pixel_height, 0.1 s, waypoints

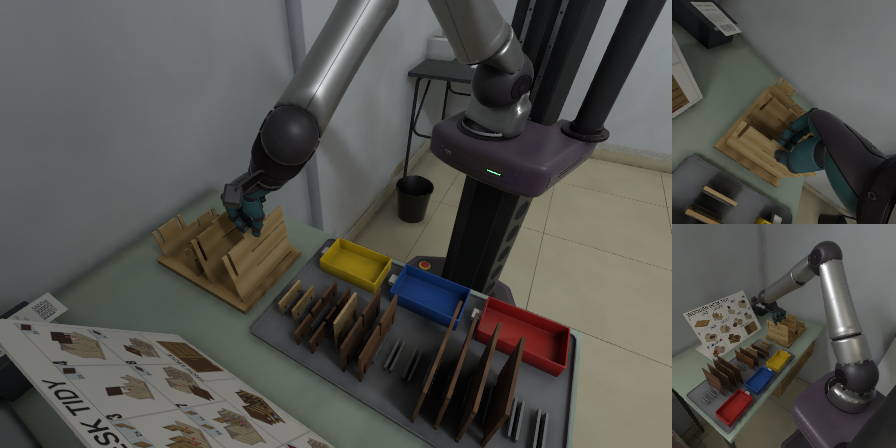R -175 404 457, 2 100 4, -88 0 47, 0, tips 16 40 124, 21 56 125, 4 55 124, -10 40 66, -21 39 60. Base. Camera 558, -3 66 75, 100 5 0

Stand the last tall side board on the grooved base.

R251230151500500500499t501511496i499494498m499495498r500500500l499500500 B500501500
